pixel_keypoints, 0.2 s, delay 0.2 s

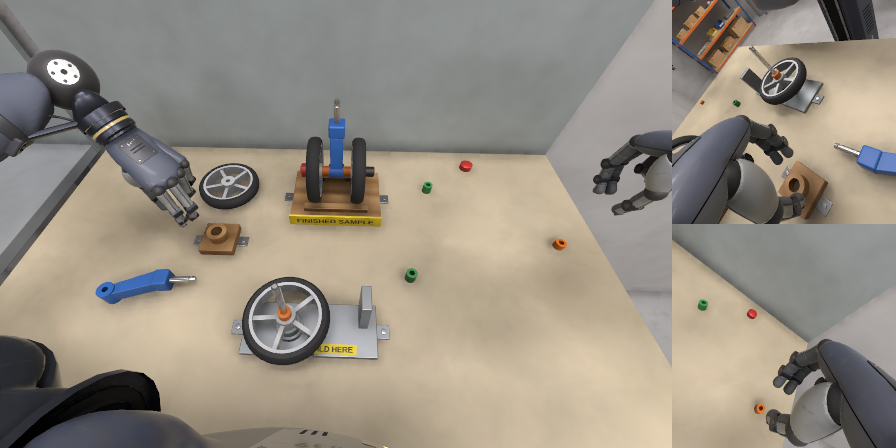R 410 -41 438, 0 60 80, 6 -80 60, 24, tips 15 27 124, 24 66 125, 6 67 125, -10 41 66, -22 39 60. L -282 -23 517, 0 60 80, -86 -41 31, 40, tips 15 -19 124, 24 -74 125, 7 -74 125, -10 -40 66, -22 -38 59. Base. Camera 527, 0 -60 -80

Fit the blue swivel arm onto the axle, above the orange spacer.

R850352501782472504769443497t500500500i500500500m500500500l500500500 L279445500313499510328534489t500501500i500500500m500500500r500499499l500500500 B500500500
